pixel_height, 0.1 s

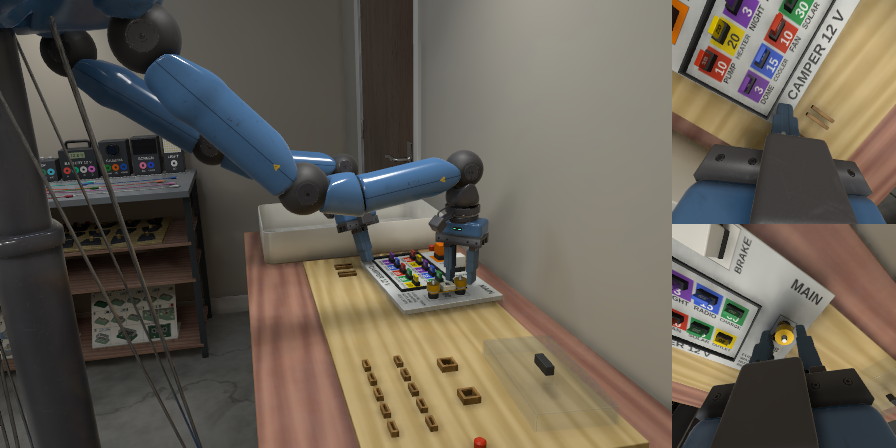R 242 429 1049, 0 100 0, 83 0 -56, 35. L 57 453 1249, 22 93 -30, -82 1 -57, 0. Base. Camera 497, -1 28 96, 100 4 0

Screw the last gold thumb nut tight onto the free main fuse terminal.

R460275066500445500500 L365260034500500501501 B500500500
